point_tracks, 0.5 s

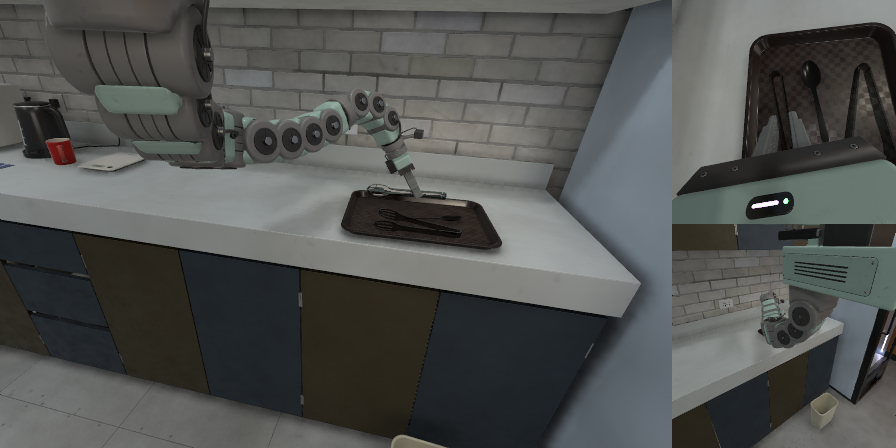R 258 -102 1029, 50 77 41, 1 46 -89, 20. Base. Camera 438, 4 -89 -46
0: (400.0, 159.5, 0.980)
1: (414.1, 188.9, 1.047)
2: (417.0, 193.6, 1.012)
base: (0.000, 0.000, 0.000)

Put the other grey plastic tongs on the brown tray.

0: (397.2, 171.7, 1.007)
1: (412.3, 201.1, 1.063)
2: (413.5, 204.7, 1.037)
